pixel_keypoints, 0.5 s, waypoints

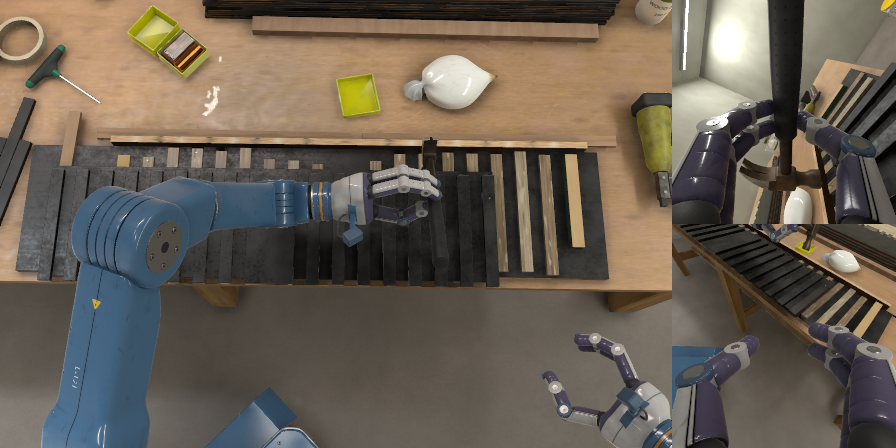R 333 197 968, -52 -49 70, 71 -70 4, 50, tips 0 -34 145, 12 32 146, -12 32 146. L 141 -41 1017, 100 -4 -8, 9 60 80, 18, tips 0 20 145, 12 -16 146, -12 -14 146. Camera 1136, 0 -27 -96

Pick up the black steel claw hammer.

R769791515696699499735669505t500500500i500500500m500500500 L569528486644507503646496512t500475489i500520492m500518492
